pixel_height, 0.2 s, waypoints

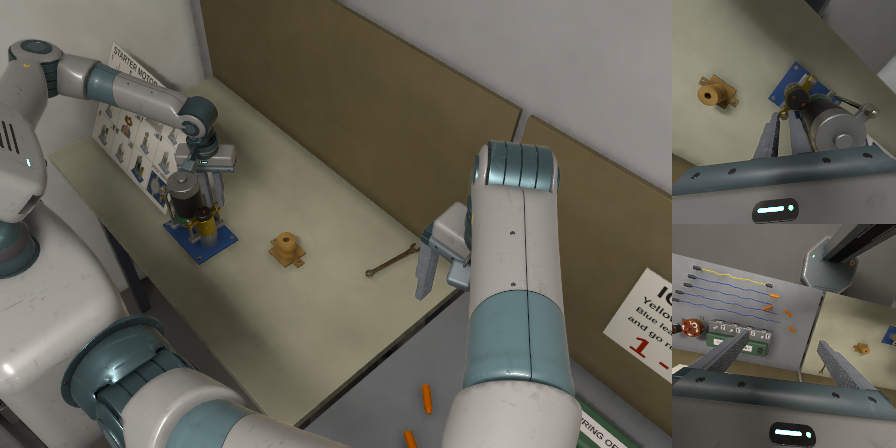R 174 666 406, 0 100 0, -72 0 69, 128. L -289 1067 989, 0 100 0, -100 0 4, 17. Base. Camera 1202, 0 76 65, 100 -1 0

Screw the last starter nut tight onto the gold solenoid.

R465320537500500500500 L215201127500433500500 B500500500
